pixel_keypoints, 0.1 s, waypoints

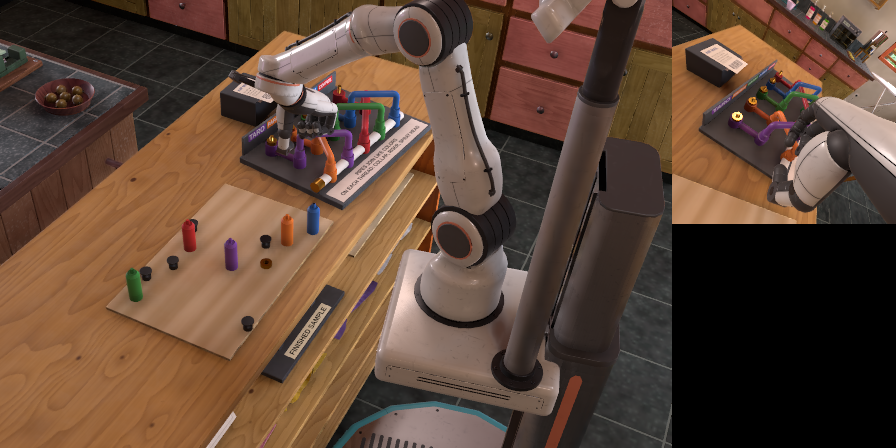R -90 -182 1876, -10 74 67, 50 -54 68, 20, tips 24 37 155, 24 96 157, 9 62 105, -14 57 94, -30 55 85. Base. Camera 1234, 5 -75 -65

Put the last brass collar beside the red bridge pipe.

R454346467445420467457405469t500499500i500500500m500500500r500500500l500500500 B500500500
